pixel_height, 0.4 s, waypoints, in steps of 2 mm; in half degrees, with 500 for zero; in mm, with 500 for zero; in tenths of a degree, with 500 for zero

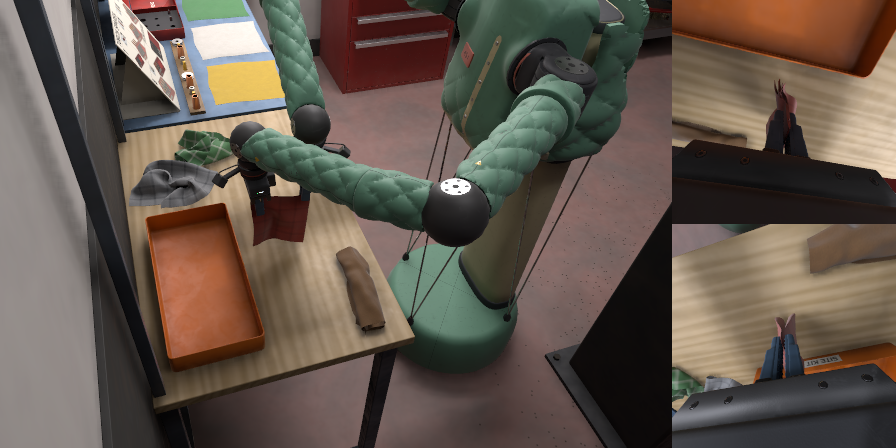R -26 989 1055, -5 100 -2, 31 0 -95, 6. L -135 1010 1020, 5 100 2, -31 0 95, 5. Base. Camera 2011, 4 72 70, 100 -5 0

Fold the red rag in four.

R304193511500500500501 L258208501500500500495 B500500500
